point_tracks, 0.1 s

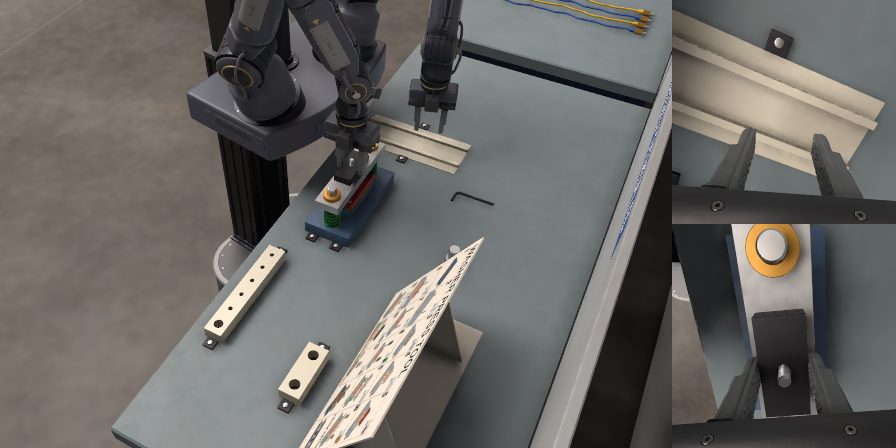R 34 -130 1527, 0 68 74, 88 35 -32, 40. L 229 -241 1704, 0 67 74, 98 13 -12, 48. Base. Camera 1165, 0 -68 -74
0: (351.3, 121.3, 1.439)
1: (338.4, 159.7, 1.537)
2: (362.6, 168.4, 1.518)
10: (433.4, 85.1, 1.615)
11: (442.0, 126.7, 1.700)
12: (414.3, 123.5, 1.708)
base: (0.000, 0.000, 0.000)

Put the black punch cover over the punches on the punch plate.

0: (351.2, 121.4, 1.440)
1: (336.3, 159.1, 1.539)
2: (364.5, 169.2, 1.517)
10: (433.4, 85.1, 1.615)
11: (442.0, 126.8, 1.700)
12: (414.3, 123.5, 1.708)
